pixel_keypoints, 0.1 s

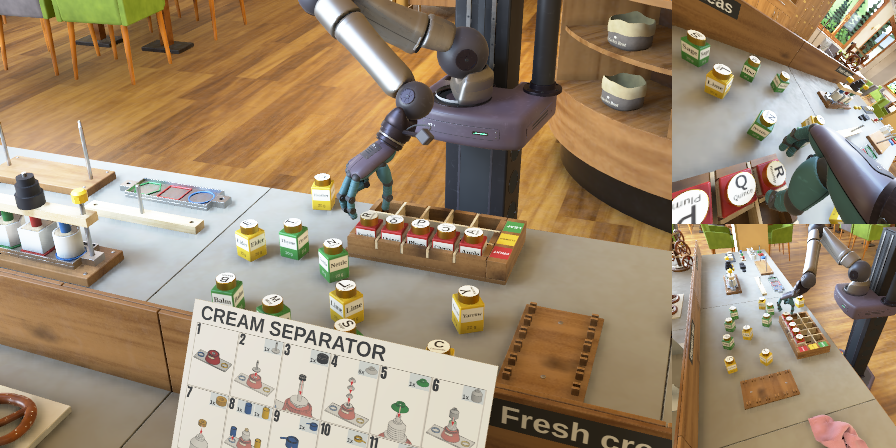R 67 -33 1673, 5 89 45, -93 20 -31, 58, tips 15 10 125, 24 83 126, 7 82 126, -10 41 59, -21 39 53. Base. Camera 881, -5 -88 -48

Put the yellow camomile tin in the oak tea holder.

R534385475554462476516474475t500500500i500500500m500501500r500499504l500500502 B500500500
